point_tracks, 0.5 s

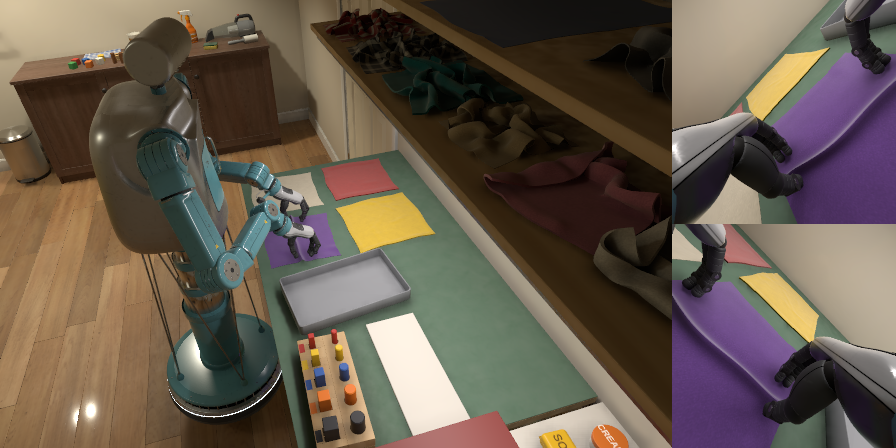R -103 93 1574, 6 79 60, 96 -22 19, 32, tips 15 18 125, 21 63 126, 5 66 125. L -146 -19 1726, 7 79 61, -98 17 -11, 30, tips 15 -23 125, 21 -69 126, 4 -67 125. Base. Camera 1033, -6 -80 -60
0: (299.7, 222.2, 1.501)
1: (296.0, 253.1, 1.569)
2: (311.2, 249.5, 1.579)
3: (0.015, 0.018, 0.125)
4: (0.021, 0.063, 0.126)
5: (0.005, 0.066, 0.125)
10: (290.2, 189.8, 1.653)
11: (287.5, 218.8, 1.723)
12: (301.2, 216.5, 1.729)
13: (0.015, -0.023, 0.125)
14: (0.021, -0.069, 0.126)
15: (0.004, -0.067, 0.125)
base: (0.000, 0.000, 0.000)

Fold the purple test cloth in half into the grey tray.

0: (299.9, 222.8, 1.502)
1: (297.9, 253.4, 1.571)
2: (309.9, 250.5, 1.578)
3: (0.015, 0.019, 0.124)
4: (0.021, 0.052, 0.126)
5: (0.005, 0.056, 0.126)
10: (290.3, 190.4, 1.655)
11: (289.8, 218.9, 1.726)
12: (298.5, 217.5, 1.730)
13: (0.015, -0.032, 0.124)
14: (0.021, -0.057, 0.125)
15: (0.004, -0.058, 0.125)
